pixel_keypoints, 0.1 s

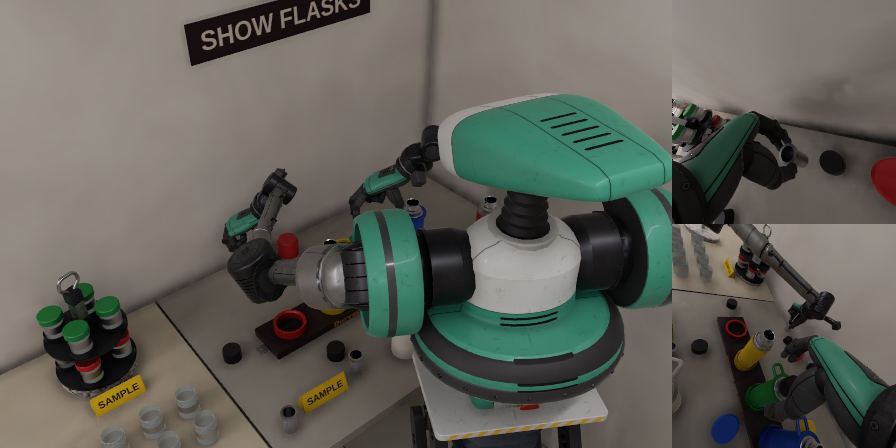R 94 -11 1452, 1 81 59, -98 -11 16, 76, tips 15 1 124, 24 92 125, 7 93 125, -10 40 66, -21 39 60. L -226 60 1633, 3 80 60, 99 5 -10, 27, tips 15 -25 124, 23 -68 125, 6 -66 125, -10 -40 59, -21 -40 53. Base. Camera 1116, -3 -80 -60

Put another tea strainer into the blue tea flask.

R569419507588491506544484507t500499500i500501500m500501500r500500499l500500500 L422458490433519489420516490t500489498i499504499m500504498r500499499l500499498 B500500500
